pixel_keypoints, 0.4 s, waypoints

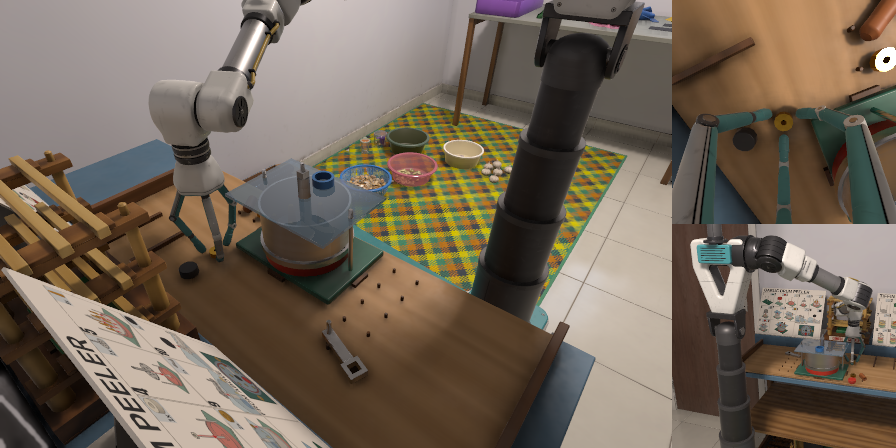R -238 48 830, 1 80 60, 100 2 -5, 40, tips 0 -26 199, 23 13 200, -23 13 200. Base. Camera 567, -2 -80 -60

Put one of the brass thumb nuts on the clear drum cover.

R369463504373537503388538505t500515500i488494500m512494500 B500500500
